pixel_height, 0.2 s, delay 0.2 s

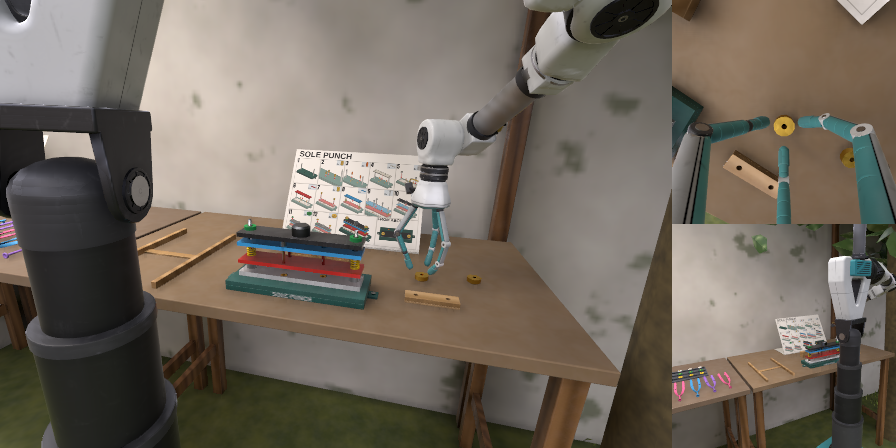R 217 313 727, 0 100 0, 100 0 -9, 43, tips 0 -28 200, 24 14 200, -24 14 199. Base. Camera 351, 1 29 96, 100 -4 0

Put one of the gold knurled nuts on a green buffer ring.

R421272018500500500501t500500500i500500500m500500500
